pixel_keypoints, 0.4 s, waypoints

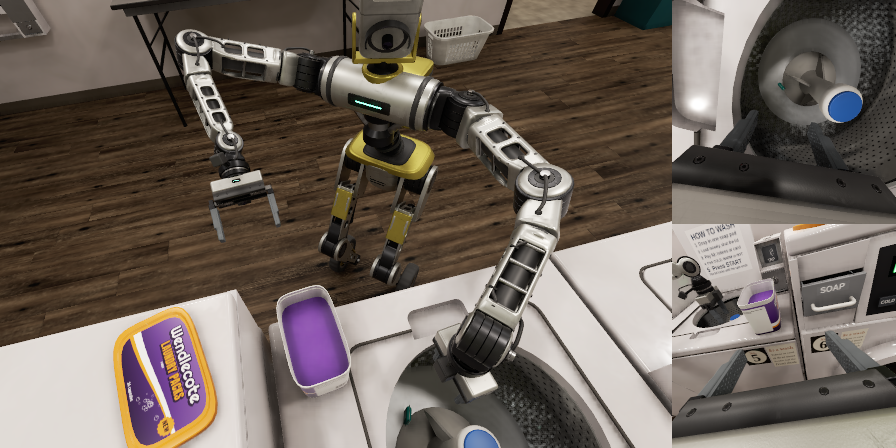R -186 10 719, 31 90 -29, -95 27 -17, 110. L 218 292 637, 4 62 78, 32 74 -60, 69. Camera 685, -4 -62 -79

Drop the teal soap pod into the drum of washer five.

R401434501442493500383518500 L643673381
